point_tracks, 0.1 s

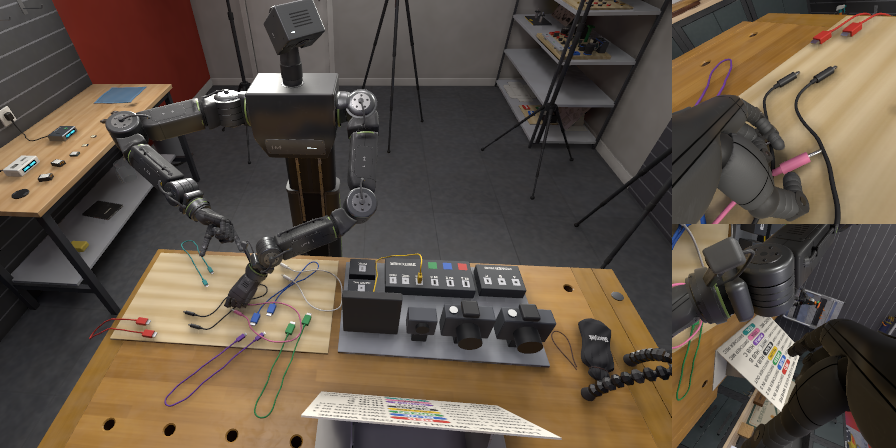R -297 69 960, 14 93 -33, 99 -13 6, 61, tips 13 -11 103, 12 89 104, 5 37 63, -9 33 55, -18 32 50. L -301 226 1110, -32 55 77, 49 -61 63, 15, tips 14 -20 91, 14 -57 92, 5 -37 62, -9 -34 55, -18 -33 50. Base. Camera 925, -4 -73 -68
0: (219.2, 207.1, 1.000)
1: (205.3, 251.6, 0.958)
2: (236.5, 247.4, 0.963)
3: (0.013, -0.011, 0.103)
4: (0.012, 0.089, 0.104)
5: (0.005, 0.037, 0.063)
6: (-0.009, 0.033, 0.055)
7: (-0.018, 0.032, 0.050)
10: (239.8, 281.3, 1.017)
11: (238.8, 294.0, 1.121)
12: (231.2, 302.4, 1.099)
13: (0.014, -0.020, 0.091)
14: (0.014, -0.057, 0.092)
15: (0.005, -0.037, 0.062)
16: (-0.009, -0.034, 0.055)
17: (-0.018, -0.033, 0.050)
base: (0.000, 0.000, 0.000)

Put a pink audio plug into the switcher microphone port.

0: (219.3, 207.1, 1.000)
1: (205.4, 251.5, 0.958)
2: (236.7, 247.4, 0.963)
7: (-0.017, 0.032, 0.049)
10: (240.1, 284.2, 1.027)
11: (238.6, 297.3, 1.129)
12: (232.0, 304.7, 1.110)
13: (0.015, -0.022, 0.091)
14: (0.015, -0.051, 0.092)
